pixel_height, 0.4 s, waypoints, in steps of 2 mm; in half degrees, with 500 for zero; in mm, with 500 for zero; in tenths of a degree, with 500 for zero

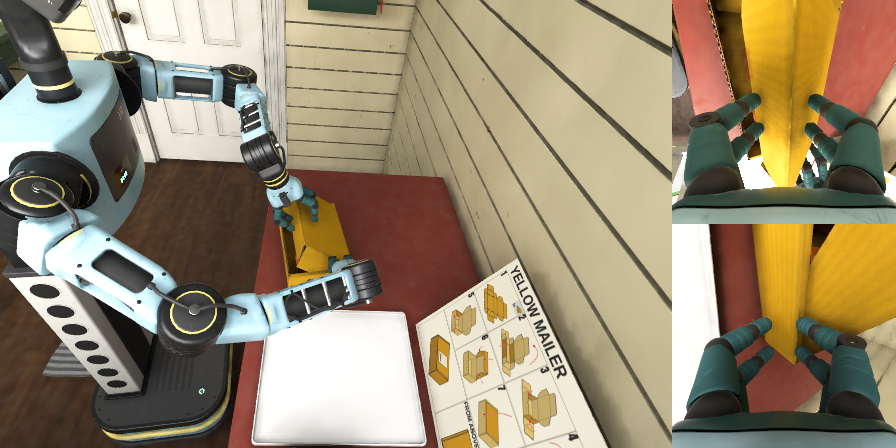R 64 735 569, -13 78 61, -16 -63 76, 24, tips 18 -20 131, 19 20 131, -19 20 131, -19 -20 131. L -39 666 703, 40 91 8, 89 -41 18, 48, tips 18 32 130, 19 -32 131, -19 -31 130, -19 32 130. Base. Camera 1594, 5 69 72, 100 -8 0

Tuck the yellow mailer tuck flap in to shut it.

R338279426498500500485t500500500i500496500m500495499r500499500 L299220458503500492504t500502500i500497500m500497500r500503500 B500500500
